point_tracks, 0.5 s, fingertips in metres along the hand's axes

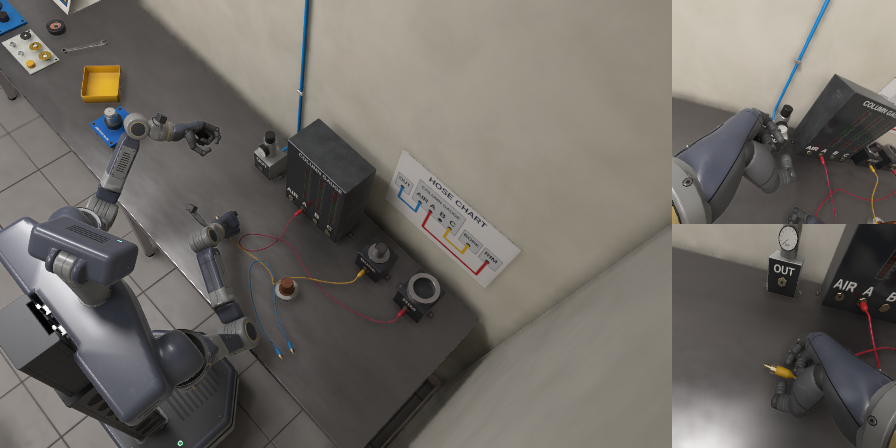R -391 -2 1788, -38 10 92, 77 -52 38, 14, tips 17 27 106, 17 68 107, 6 44 74, -10 40 66, -22 38 59. L -376 -235 1641, 69 66 30, -51 74 -45, 10, tips 17 -29 107, 17 -65 108, 7 -43 74, -10 -40 66, -21 -39 59. Base. Camera 1607, 10 -47 -88
0: (226.6, 218.4, 1.678)
1: (215.6, 224.9, 1.782)
2: (224.1, 219.8, 1.794)
3 thumb: (0.017, 0.027, 0.106)
4 index: (0.017, 0.068, 0.107)
5 middle: (0.006, 0.044, 0.074)
6 ring: (-0.010, 0.040, 0.066)
7 little: (-0.022, 0.038, 0.059)
10: (184.6, 120.0, 1.605)
11: (211.5, 150.8, 1.634)
12: (217.4, 144.3, 1.648)
13 thumb: (0.017, -0.029, 0.107)
14 index: (0.017, -0.065, 0.108)
15 middle: (0.007, -0.043, 0.074)
16 ring: (-0.010, -0.040, 0.066)
17 little: (-0.021, -0.039, 0.059)
base: (0.000, 0.000, 0.000)

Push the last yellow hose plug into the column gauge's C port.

0: (226.5, 218.6, 1.680)
1: (216.5, 224.5, 1.785)
2: (223.1, 220.5, 1.795)
3 thumb: (0.017, 0.032, 0.106)
4 index: (0.018, 0.062, 0.108)
5 middle: (0.007, 0.043, 0.074)
7 little: (-0.021, 0.039, 0.058)
10: (184.6, 119.9, 1.606)
11: (211.5, 150.8, 1.635)
12: (217.5, 144.2, 1.648)
17 little: (-0.021, -0.040, 0.059)
